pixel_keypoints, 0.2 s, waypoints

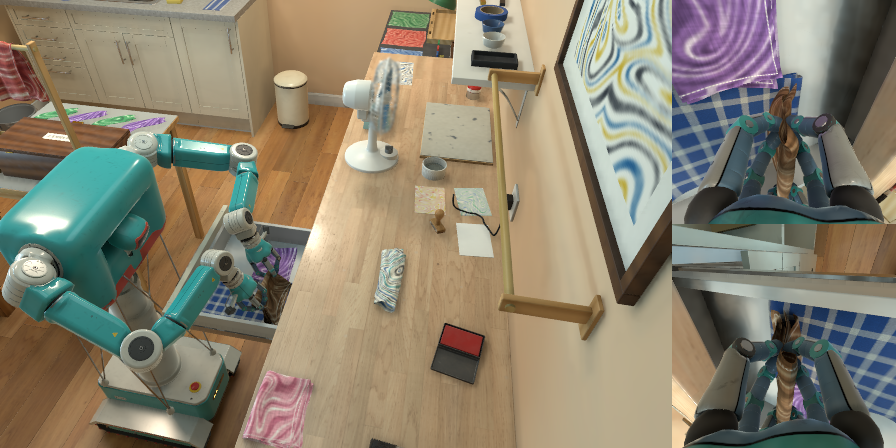R -229 244 1437, 44 65 62, -50 -39 77, 5, tips 0 -10 121, 8 0 120, 0 8 120, -11 0 121. L -203 156 1530, 41 77 49, 79 -56 23, 8, tips 0 11 122, 9 0 121, 0 -10 121, -10 0 122. Base. Camera 2011, -1 -73 -69

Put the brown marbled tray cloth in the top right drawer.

R399587504422623507420619502t500510494i488500493m500487492r515500491 L416531504437570504432575505t500496498i497500499m500505498r506500497 B500500500
